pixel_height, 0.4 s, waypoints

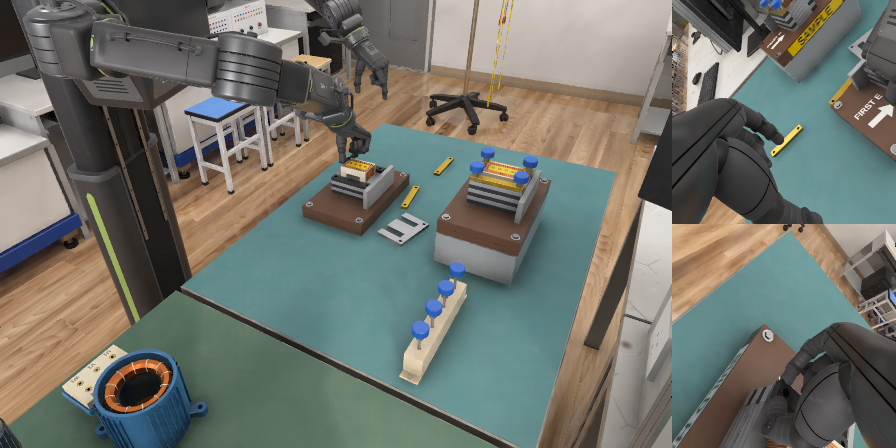R 16 544 1001, 0 99 -13, 56 11 82, 5, tips 15 26 91, 15 50 92, 5 38 53, -8 36 47, -18 35 42. L 73 435 1158, 0 100 0, -78 0 62, 46, tips 12 1 104, 13 -79 105, 5 -37 62, -9 -34 55, -18 -33 50. Base. Camera 617, -2 58 81, 100 3 0

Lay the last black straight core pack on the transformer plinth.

R350164069500503500495t503519489i503483488m500500500r500500500l500500500 L370091182500500500499t500501500i500500500m500500500r500500499l500500500 B500500500
